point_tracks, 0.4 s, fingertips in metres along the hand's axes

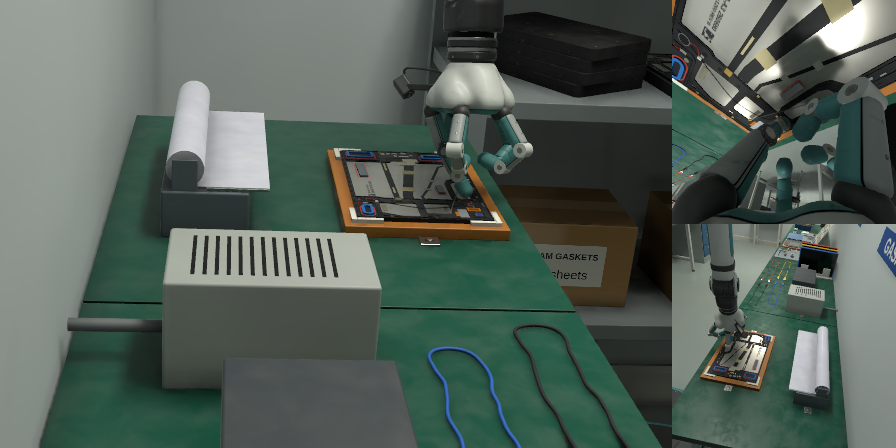R 160 -47 1368, -2 99 13, 100 2 -1, 20, tips 0 -1 147, 26 -8 108, 16 22 108, -15 22 108, -26 -8 108. Base. Camera 488, 6 -93 -37
0: (469.7, 85.6, 1.352)
1: (449.4, 184.1, 1.368)
2: (482.6, 184.9, 1.368)
3 thumb: (0.000, -0.001, 0.147)
4 index: (0.026, -0.008, 0.108)
5 middle: (0.016, 0.022, 0.108)
6 ring: (-0.015, 0.022, 0.108)
7 little: (-0.026, -0.008, 0.108)
base: (0.000, 0.000, 0.000)

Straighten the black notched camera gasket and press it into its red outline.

0: (468.5, 87.2, 1.337)
1: (446.4, 185.7, 1.362)
2: (478.0, 185.2, 1.371)
